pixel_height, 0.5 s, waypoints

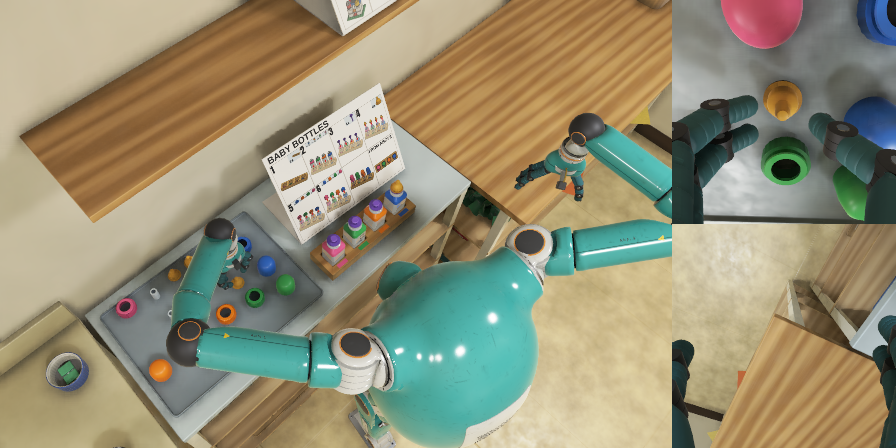R 554 1172 771, 0 100 1, -95 0 30, 126, tips 0 -75 146, 12 74 147, -12 74 147. L -252 1394 630, 1 100 -1, 74 0 68, 36, tips 0 27 146, 12 -26 147, -12 -26 147. Base. Camera 1453, 1 87 49, 100 -2 0

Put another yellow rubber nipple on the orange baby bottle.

R548188281 L236279026500500500500t500500500i500500500m500500500
